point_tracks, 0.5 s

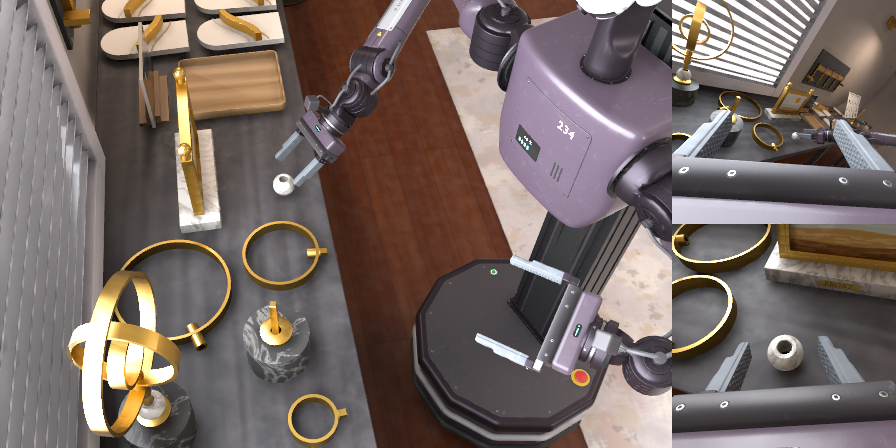R -98 -121 1526, -69 68 26, -49 -70 51, 72. L 233 108 997, -86 -37 35, 44 -89 14, 110. Camera 1223, 1 -59 -81
0: (327.6, 126.9, 1.495)
1: (299.3, 181.0, 1.503)
2: (279.6, 152.8, 1.550)
10: (585.3, 336.3, 0.955)
11: (519.7, 258.6, 1.006)
12: (482.3, 342.4, 0.988)

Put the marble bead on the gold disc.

0: (320.6, 143.9, 1.523)
1: (292.6, 196.8, 1.531)
2: (273.7, 168.5, 1.579)
10: (585.0, 336.6, 0.955)
11: (519.4, 258.8, 1.006)
12: (481.9, 342.6, 0.988)
